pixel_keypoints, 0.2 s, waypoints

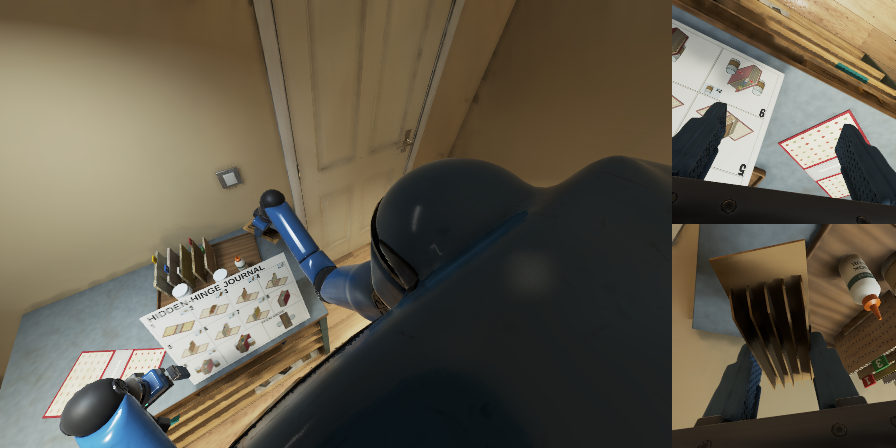R -292 20 889, -41 41 81, -45 68 -57, 42. L -431 419 561, -14 52 84, -68 57 -47, 94. Base. Head -50 50. Camera 902, 0 -64 -77

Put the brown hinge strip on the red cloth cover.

R431486499430500496422513504 L299758500304780501351718500 B547616499
